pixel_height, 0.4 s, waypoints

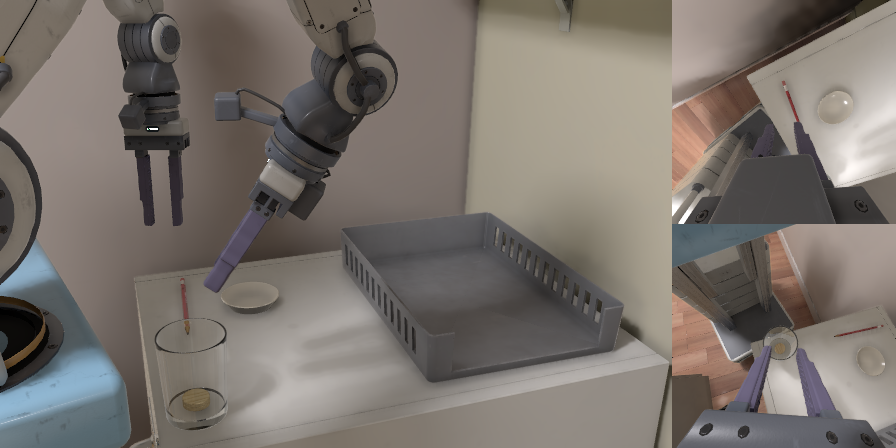R -118 307 676, -55 83 4, 7 -1 100, 36. L -246 353 959, 0 100 -9, 100 -1 -3, 29. Camera 481, 0 36 93, 100 0 0

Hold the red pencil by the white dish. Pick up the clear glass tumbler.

R205295130496519517500 L179260059498469501500
